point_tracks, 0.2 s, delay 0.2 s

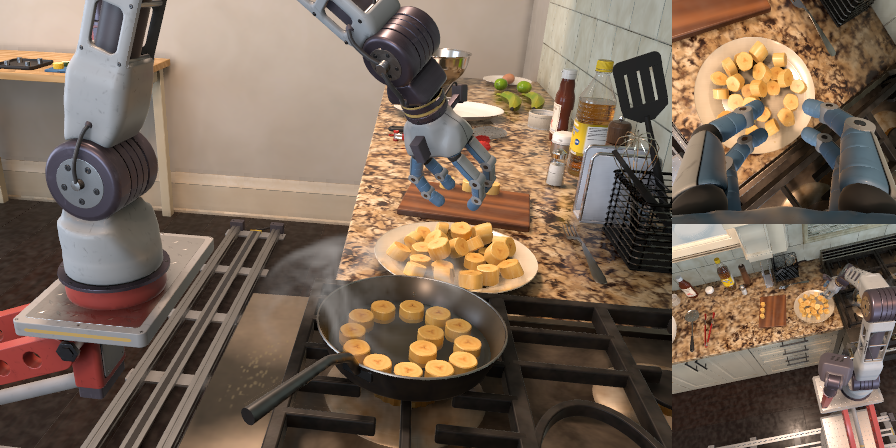R 186 -49 936, 41 69 59, 74 12 -66, 41, tips 18 -29 147, 18 28 146, -18 28 146, -18 -28 146. Base. Camera 1398, 3 -92 -40
0: (433.5, 127.6, 0.865)
1: (441.7, 188.7, 0.956)
2: (477.1, 192.1, 0.916)
3: (0.018, -0.029, 0.147)
4: (0.018, 0.028, 0.146)
5: (-0.018, 0.028, 0.146)
6: (-0.018, -0.028, 0.146)
base: (0.000, 0.000, 0.000)

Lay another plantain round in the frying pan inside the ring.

0: (441.6, 115.9, 0.972)
1: (453.4, 172.1, 1.059)
2: (480.9, 178.0, 1.012)
3: (0.018, -0.028, 0.147)
